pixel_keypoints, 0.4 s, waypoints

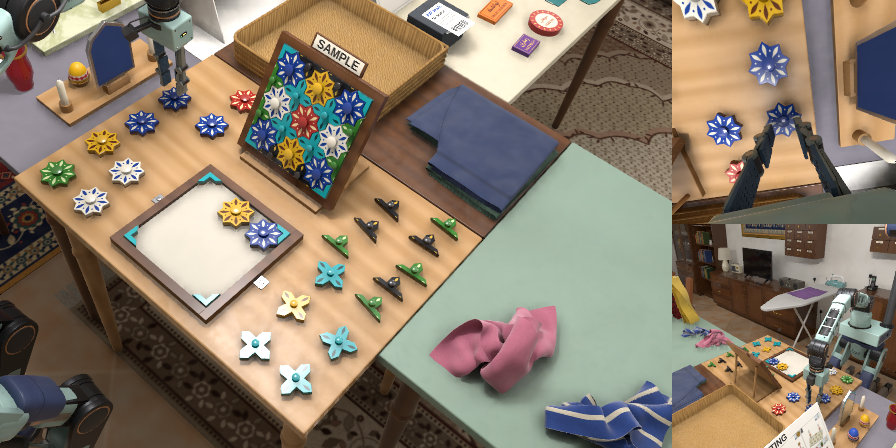R -361 -318 1546, -9 59 80, -81 -51 28, 36. Base. Camera 1142, 9 -60 -80

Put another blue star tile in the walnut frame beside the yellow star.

R332234514 B500500500
